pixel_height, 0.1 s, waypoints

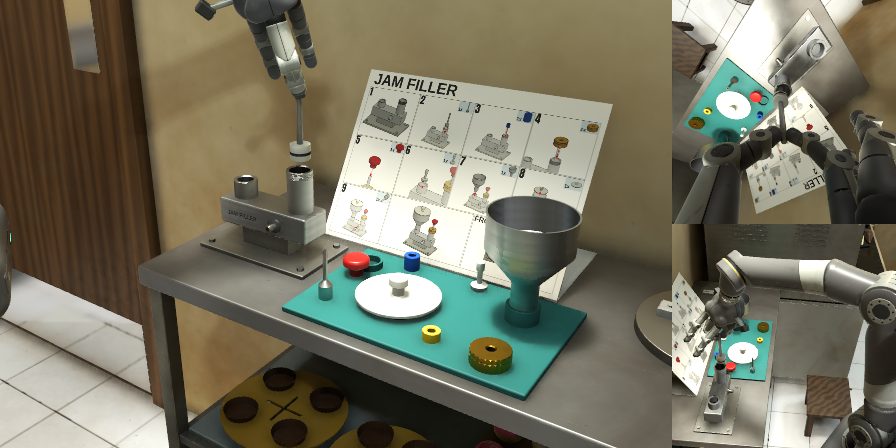R -62 264 1098, 26 96 10, -12 -7 99, 4, tips 0 -15 175, 30 95 177, 0 12 177, -30 95 176. Base. Camera 562, 0 41 91, 100 1 0

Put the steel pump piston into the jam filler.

R294082294500499501496t500512495i500500500m500482492r500500500 B500500500
